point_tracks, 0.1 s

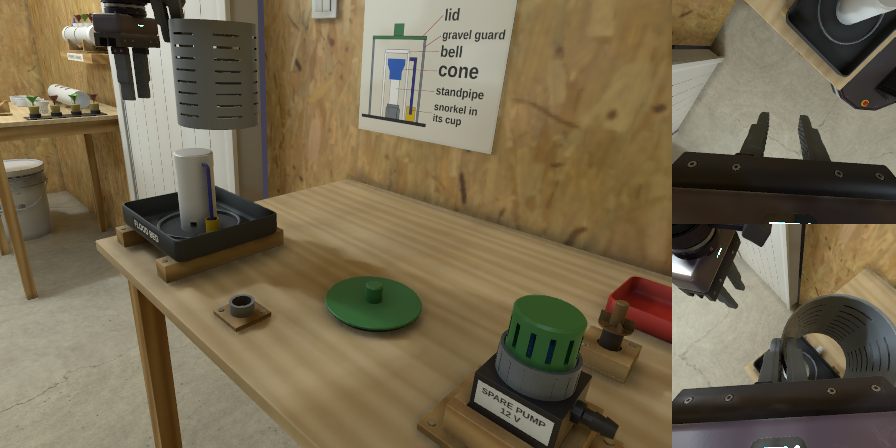R -229 -271 606, -13 47 87, 99 -2 15, 5. L -350 -231 757, -3 93 37, -18 36 -92, 34. Camera 301, 3 -93 -37
0: (151.0, -58.9, 0.501)
1: (162.6, 29.8, 0.604)
2: (181.4, 30.7, 0.608)
10: (125.1, 15.3, 0.712)
11: (125.6, 92.3, 0.732)
12: (144.1, 89.9, 0.781)

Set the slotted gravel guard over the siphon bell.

0: (116.2, -55.4, 0.486)
1: (135.2, 34.6, 0.589)
2: (150.9, 35.3, 0.593)
10: (125.1, 15.3, 0.712)
11: (125.7, 92.3, 0.732)
12: (144.1, 89.8, 0.781)
